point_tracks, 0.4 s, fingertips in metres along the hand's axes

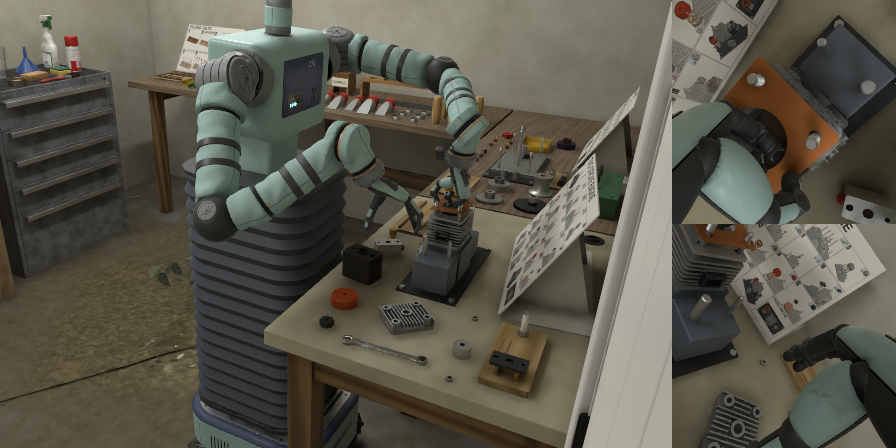R 113 6 1228, -3 91 41, 100 4 -3, 81, tips 13 -10 103, 18 89 104, 3 89 105. L 235 -42 1410, -61 51 60, -67 -75 -4, 0, tips 15 -29 90, 16 -44 92, 6 -37 53. Base. Camera 694, 3 -91 -41
0: (395.1, 169.8, 1.178)
1: (366.2, 225.0, 1.229)
2: (415.9, 227.0, 1.226)
3 thumb: (0.013, -0.010, 0.103)
4 index: (0.018, 0.089, 0.104)
5 middle: (0.003, 0.089, 0.105)
10: (474.9, 176.0, 1.338)
11: (433.2, 201.6, 1.409)
12: (438.9, 208.1, 1.410)
13 thumb: (0.015, -0.029, 0.090)
14 index: (0.016, -0.044, 0.092)
15 middle: (0.006, -0.037, 0.053)
base: (0.000, 0.000, 0.000)

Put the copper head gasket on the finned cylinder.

0: (395.1, 169.8, 1.178)
1: (366.2, 224.9, 1.229)
2: (415.9, 227.0, 1.226)
5 middle: (0.003, 0.090, 0.105)
10: (464.1, 166.3, 1.342)
11: (431.8, 203.3, 1.409)
12: (441.8, 209.8, 1.406)
13 thumb: (0.014, -0.021, 0.090)
14 index: (0.014, -0.053, 0.091)
15 middle: (0.006, -0.037, 0.055)
